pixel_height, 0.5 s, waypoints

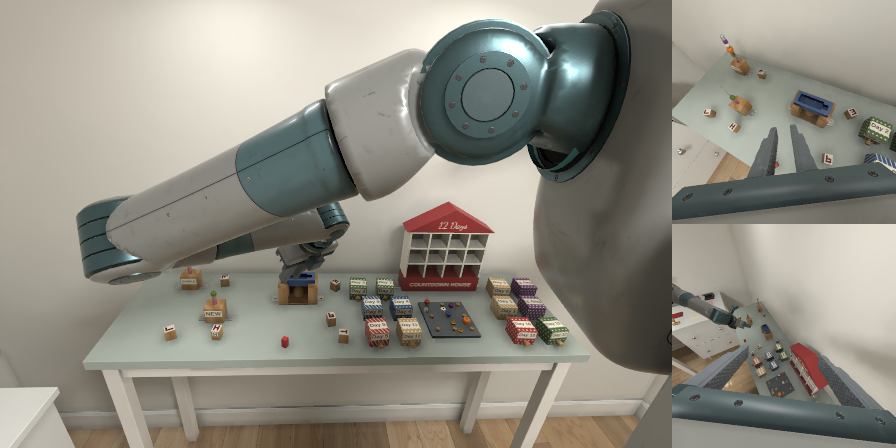R 455 64 752, -69 65 32, 52 13 85, 128. L -99 490 714, -36 82 44, 79 2 61, 23. Base. Camera 662, 2 43 90, 100 -4 0

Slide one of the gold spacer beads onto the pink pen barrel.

R549104598500500500500 L374276166491521494500 B500500500
